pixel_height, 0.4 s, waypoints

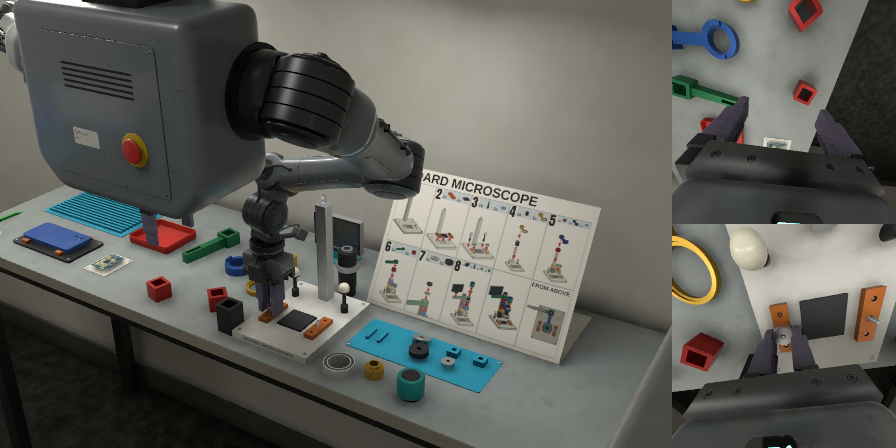R -150 878 1418, 0 100 0, 84 0 -55, 23. L -370 775 1565, 0 100 0, -57 0 -82, 94. Base. Camera 914, -1 44 90, 100 2 0

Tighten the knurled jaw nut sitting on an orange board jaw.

R270305036500541500489 L170229139 B500500500
